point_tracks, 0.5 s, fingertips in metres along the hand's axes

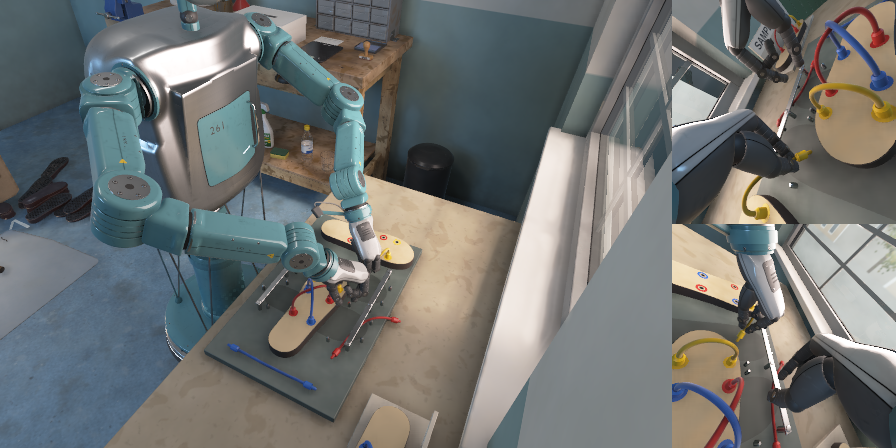R 23 160 916, -3 76 65, 95 -17 24, 9, tips 15 30 125, 15 64 125, 7 43 74. L 75 114 1042, 8 71 69, -43 -60 67, 0, tips 16 -38 126, 18 -54 126, 7 -44 65. Base. Camera 817, 3 -76 -65
0: (348.8, 258.4, 0.837)
1: (339.6, 299.2, 0.912)
2: (352.3, 296.3, 0.919)
3 thumb: (0.015, 0.030, 0.125)
4 index: (0.015, 0.064, 0.125)
5 middle: (0.007, 0.043, 0.074)
10: (364.1, 235.5, 0.959)
11: (363.8, 267.0, 1.049)
12: (367.7, 272.6, 1.036)
13 thumb: (0.016, -0.038, 0.126)
14 index: (0.018, -0.054, 0.126)
15 middle: (0.007, -0.044, 0.065)
base: (0.000, 0.000, 0.000)

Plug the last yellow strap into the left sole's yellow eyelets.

0: (348.8, 258.4, 0.837)
1: (339.6, 299.2, 0.912)
2: (352.2, 296.3, 0.919)
5 middle: (0.007, 0.043, 0.073)
10: (348.2, 214.2, 0.969)
11: (359.0, 243.5, 1.062)
12: (361.9, 249.0, 1.048)
13 thumb: (0.015, -0.049, 0.123)
14 index: (0.018, -0.045, 0.123)
15 middle: (0.007, -0.044, 0.064)
